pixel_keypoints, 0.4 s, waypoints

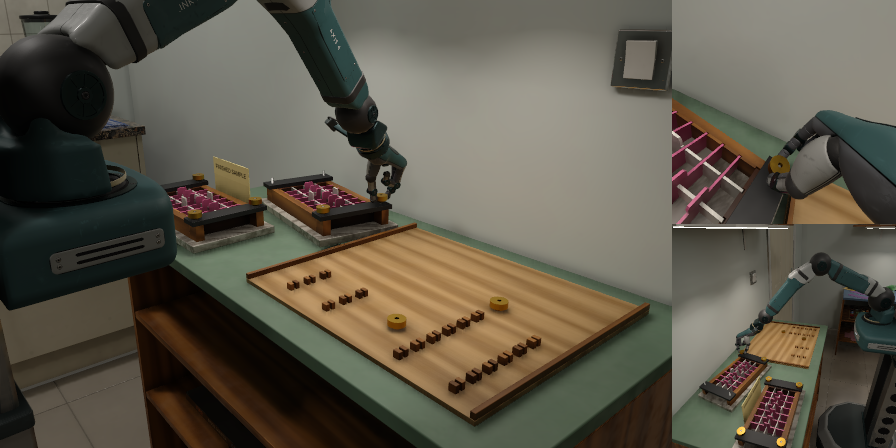R 95 -62 1246, -15 82 56, 85 -19 50, 10, tips 13 30 124, 15 66 125, 6 45 64. Base. Camera 1254, -1 -94 -33

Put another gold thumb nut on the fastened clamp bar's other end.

R555395479538456503547455496t503511497i502490498m500500500 B500500500
